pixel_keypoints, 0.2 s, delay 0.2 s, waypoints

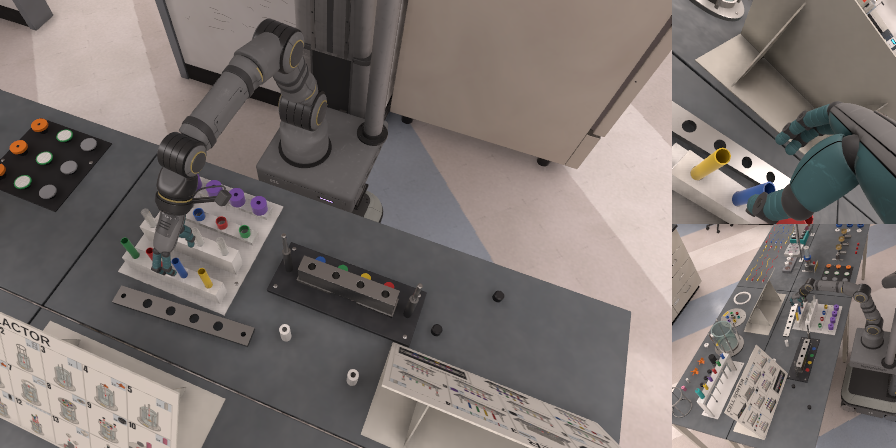R -300 63 915, -1 50 87, -47 76 -44, 52, tips 13 7 104, 20 72 105, 5 71 105. Base. Camera 990, 2 -50 -86

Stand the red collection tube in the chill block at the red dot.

R296486520331510519306556517t500500500i500500500m500501500 B500500500
